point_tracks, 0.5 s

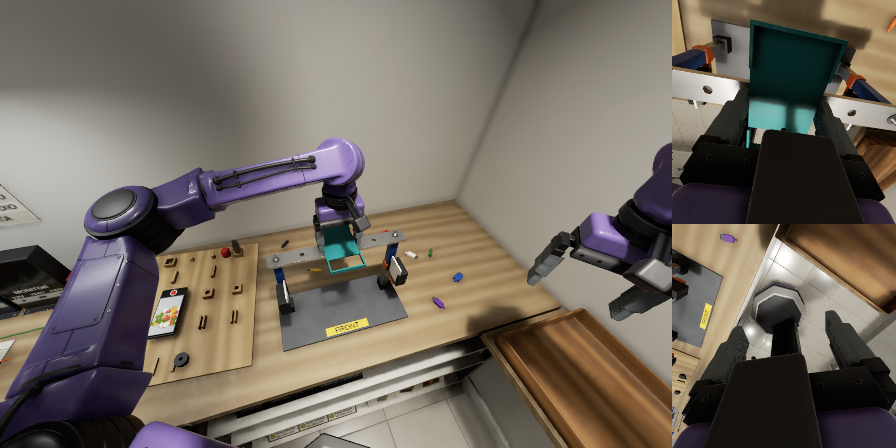R 363 101 367, 0 72 69, 84 38 -40, 94. L 7 42 574, 0 73 69, 97 -18 19, 79. Base. Camera 683, 0 -73 -69
0: (643.3, 235.3, 0.285)
1: (530.6, 272.5, 0.390)
2: (623.3, 309.3, 0.345)
10: (338.4, 200.7, 0.491)
11: (357.7, 236.7, 0.583)
12: (317.6, 244.7, 0.564)
base: (0.000, 0.000, 0.000)

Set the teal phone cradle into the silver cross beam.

0: (643.3, 235.3, 0.284)
1: (530.5, 272.5, 0.390)
2: (623.3, 309.3, 0.344)
10: (338.2, 204.2, 0.496)
11: (355.4, 239.7, 0.587)
12: (319.6, 246.9, 0.571)
